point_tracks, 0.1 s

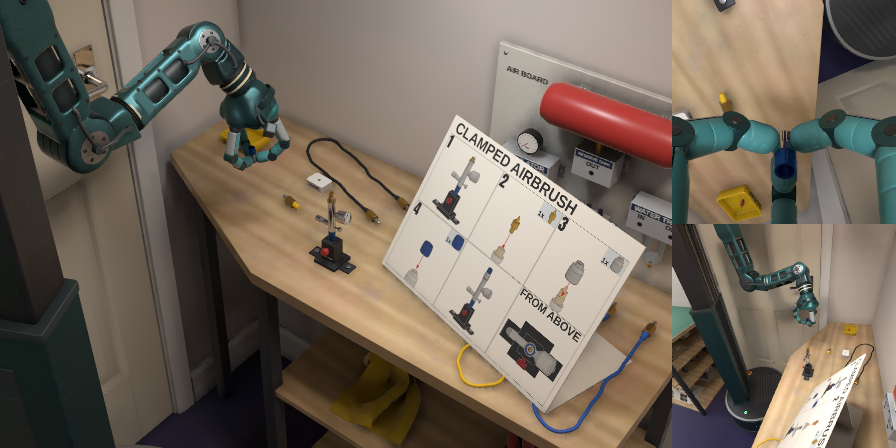R -146 -109 1718, 1 77 63, -100 -3 5, 11, tips 0 -13 135, 12 7 136, -12 7 136. Camera 1171, -1 -77 -63
0: (247.6, 102.6, 1.642)
1: (260.8, 161.0, 1.718)
2: (243.4, 160.5, 1.719)
3: (0.000, -0.013, 0.135)
4: (0.012, 0.007, 0.136)
5: (-0.012, 0.007, 0.136)

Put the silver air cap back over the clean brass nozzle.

0: (254.9, 102.2, 1.634)
1: (264.7, 161.3, 1.708)
2: (253.5, 160.2, 1.711)
3: (0.000, -0.006, 0.130)
4: (0.001, 0.001, 0.127)
5: (0.000, 0.000, 0.127)
